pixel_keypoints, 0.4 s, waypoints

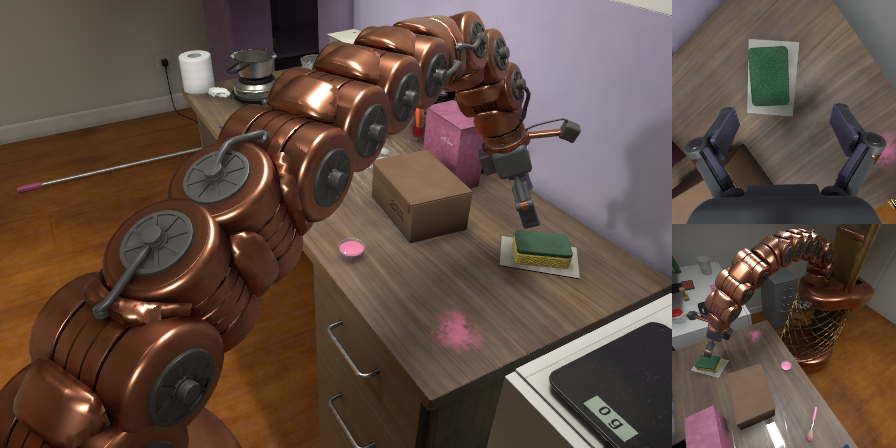R 324 -28 936, 43 76 48, -17 59 -79, 96. Camera 1393, -1 -82 -58

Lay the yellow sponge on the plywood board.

done
